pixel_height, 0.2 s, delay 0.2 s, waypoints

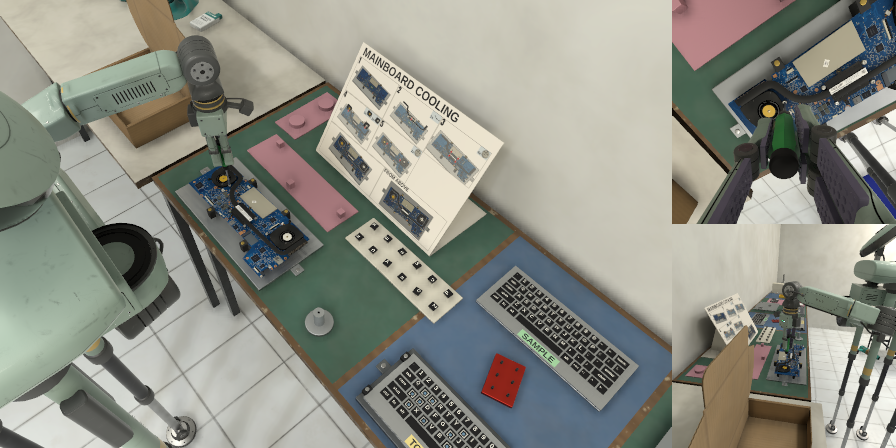R -256 830 801, 0 100 0, 14 0 -99, 20. Base. Camera 974, 0 81 59, 100 0 0

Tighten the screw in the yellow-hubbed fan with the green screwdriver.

R222153143499586500480 B500500500
